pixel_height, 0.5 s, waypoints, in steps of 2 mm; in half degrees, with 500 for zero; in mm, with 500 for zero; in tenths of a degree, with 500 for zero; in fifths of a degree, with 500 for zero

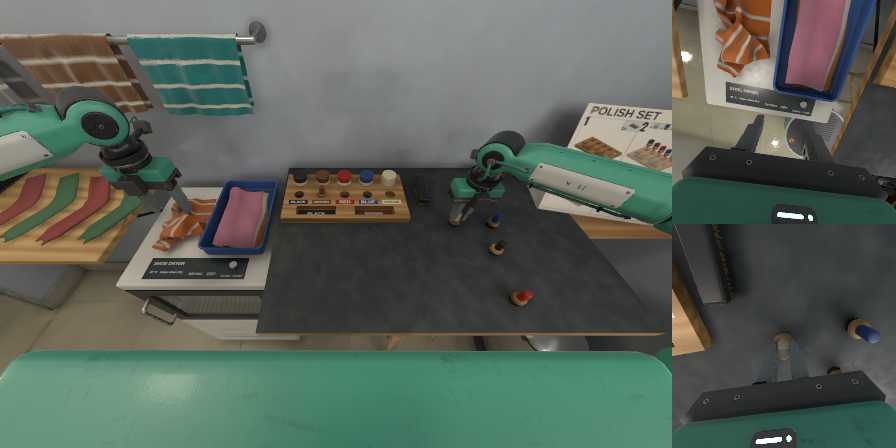R 351 491 413, 0 100 0, 100 0 0, 17. L -380 382 349, 0 100 0, 100 0 0, 58. Base. Head 0 52. Camera 1392, 0 79 61, 100 0 0

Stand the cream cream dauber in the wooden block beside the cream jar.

R457205468500500500495 L170206504500500500500 B500500500
